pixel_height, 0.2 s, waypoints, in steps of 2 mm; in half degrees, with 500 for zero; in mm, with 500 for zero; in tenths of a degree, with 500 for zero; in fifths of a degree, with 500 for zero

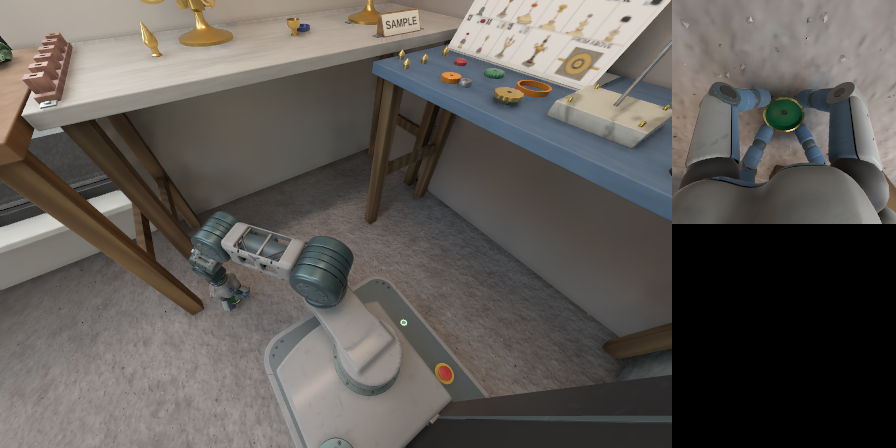R -428 960 390, 0 100 -1, -99 0 -14, 54, tips 0 -37 157, 36 0 157, 0 36 156, -36 0 157. Base. Head -33 51. Camera 979, 0 77 63, 100 0 0

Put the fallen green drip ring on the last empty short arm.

R233296010500500500504t500498501i502500502m500502501r497500501 B500500500 E500500
